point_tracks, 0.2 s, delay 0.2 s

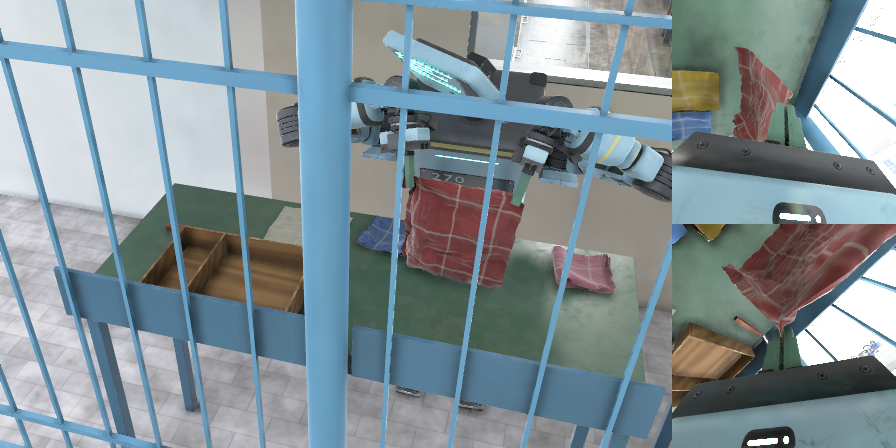R 165 -95 1631, 7 100 6, 72 -1 -69, 2. L 402 -53 1578, -34 93 16, -24 8 -97, 2. Base. Camera 1170, 0 -82 -58
0: (403.2, 129.5, 1.623)
1: (402.7, 182.1, 1.638)
2: (410.4, 181.6, 1.623)
10: (536.3, 148.3, 1.559)
11: (515.5, 199.3, 1.568)
12: (515.4, 198.8, 1.589)
base: (0.000, 0.000, 0.000)

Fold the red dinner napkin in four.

0: (401.6, 144.4, 1.631)
1: (401.5, 196.5, 1.648)
2: (408.3, 196.3, 1.634)
10: (533.7, 164.0, 1.567)
11: (513.0, 214.7, 1.578)
12: (513.0, 214.0, 1.598)
